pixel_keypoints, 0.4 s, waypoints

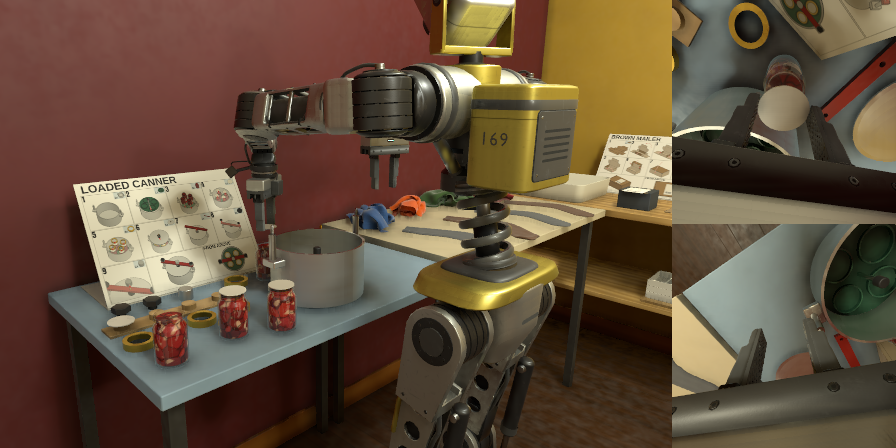R 118 -100 1266, 0 97 25, -88 12 -45, 41. L -180 -2 1320, 0 97 25, 30 -24 93, 51. Base. Camera 469, 0 -97 -24

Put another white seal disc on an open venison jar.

L428448507434512504424521510 B500500500
